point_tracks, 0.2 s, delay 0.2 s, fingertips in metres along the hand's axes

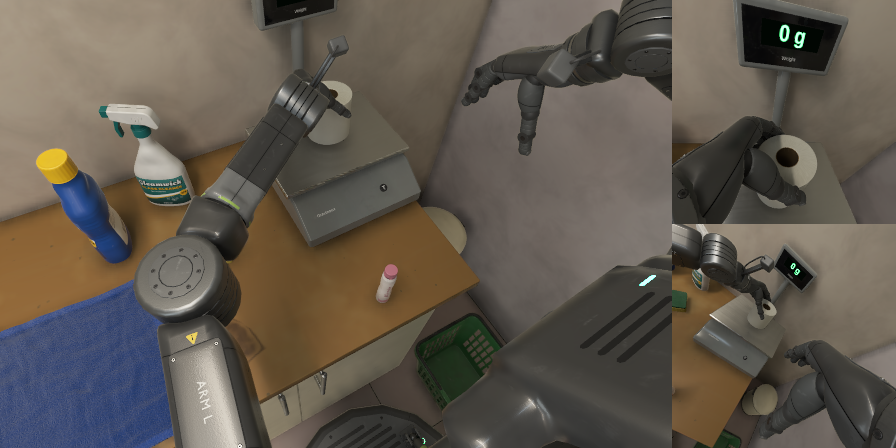R 234 -150 599, -5 56 83, -50 -73 47, 96, tips 15 -12 123, 21 106 124, 4 106 125, -13 107 122, -28 104 102. L -15 -247 811, 51 3 86, 64 65 -41, 81, tips 15 3 125, 21 -93 126, 4 -92 126, -13 -91 122, -27 -92 108. Camera 738, 5 -56 -83
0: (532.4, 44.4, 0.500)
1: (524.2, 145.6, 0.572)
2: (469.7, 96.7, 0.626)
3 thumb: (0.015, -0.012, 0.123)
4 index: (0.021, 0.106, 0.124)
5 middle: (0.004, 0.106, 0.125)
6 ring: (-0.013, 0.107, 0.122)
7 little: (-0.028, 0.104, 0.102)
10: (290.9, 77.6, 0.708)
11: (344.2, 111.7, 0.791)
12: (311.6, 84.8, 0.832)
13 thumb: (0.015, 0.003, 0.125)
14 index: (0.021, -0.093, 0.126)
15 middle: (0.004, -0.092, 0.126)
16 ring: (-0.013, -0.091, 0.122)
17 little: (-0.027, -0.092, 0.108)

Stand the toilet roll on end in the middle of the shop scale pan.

0: (532.5, 44.4, 0.500)
1: (524.2, 145.7, 0.572)
2: (469.8, 96.7, 0.626)
10: (290.4, 88.8, 0.725)
11: (339.8, 118.2, 0.812)
12: (312.8, 94.5, 0.845)
13 thumb: (0.014, -0.009, 0.127)
14 index: (0.021, -0.088, 0.127)
15 middle: (0.004, -0.087, 0.126)
16 ring: (-0.013, -0.086, 0.122)
17 little: (-0.027, -0.092, 0.109)
